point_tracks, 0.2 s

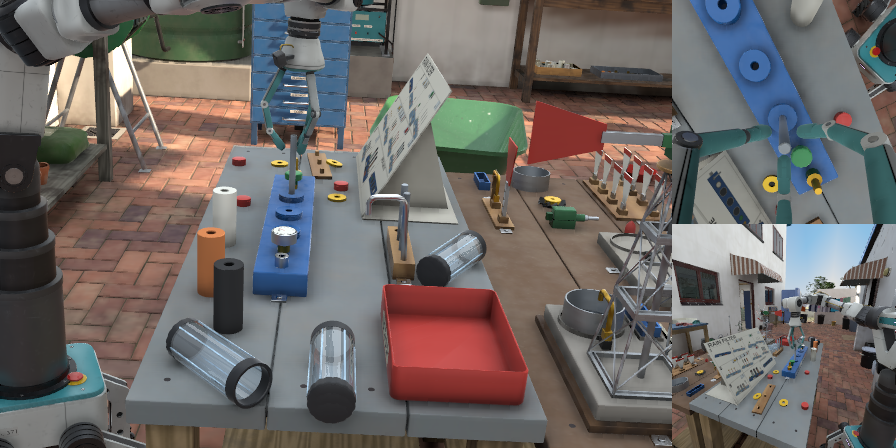R -78 -149 1569, -10 94 34, -55 -33 77, 32, tips 0 -22 199, 20 12 199, -19 11 199. Base. Camera 574, 6 -93 -36
0: (298.7, 80.8, 1.529)
1: (300.7, 147.7, 1.549)
2: (286.6, 140.5, 1.590)
3: (0.000, -0.022, 0.199)
4: (0.020, 0.012, 0.199)
5: (-0.019, 0.011, 0.199)
base: (0.000, 0.000, 0.000)

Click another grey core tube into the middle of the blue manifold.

0: (302.4, 48.0, 1.504)
1: (304.2, 116.4, 1.524)
2: (289.9, 109.9, 1.564)
3: (0.000, -0.023, 0.199)
4: (0.020, 0.011, 0.199)
